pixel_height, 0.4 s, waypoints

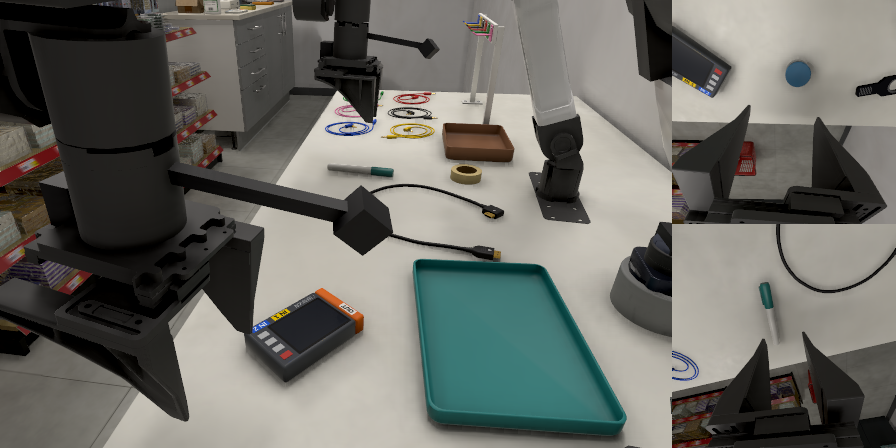R 61 221 793, -5 100 -3, -22 -4 -98, 42. L -80 220 216, -6 100 1, -32 -1 -95, 75. Camera 347, 0 49 87, 100 0 0

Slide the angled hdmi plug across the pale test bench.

R397122120502483494500 L224359111509554493500
